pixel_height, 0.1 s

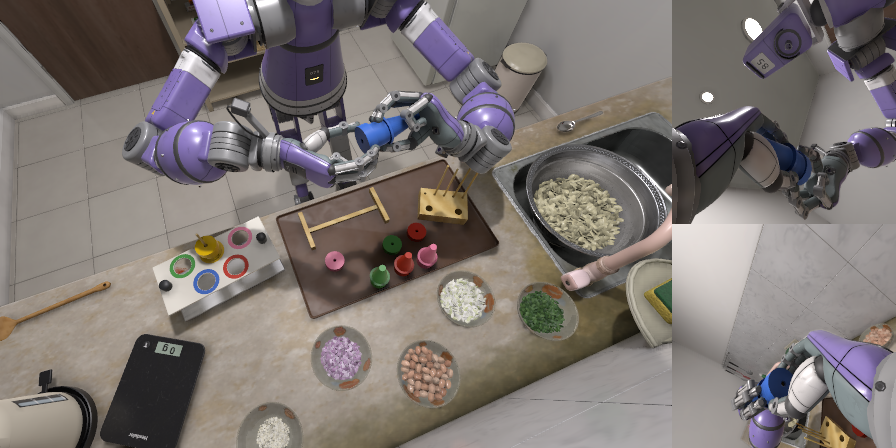R 37 456 375, 87 0 50, 50 8 -86, 42, tips 15 18 124, 24 74 125, 6 75 125, -10 44 56. L 71 456 395, -88 -6 -48, 28 74 -61, 33, tips 15 -22 124, 24 -70 125, 6 -70 125, -10 -43 56. Base. Camera 855, -2 90 44, 100 2 0

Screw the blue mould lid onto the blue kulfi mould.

R363140399505500503485t502532491i498482496m500485495r500500500 L382130399489500494485t503470491i498515496m499515494r500500500 B500500500
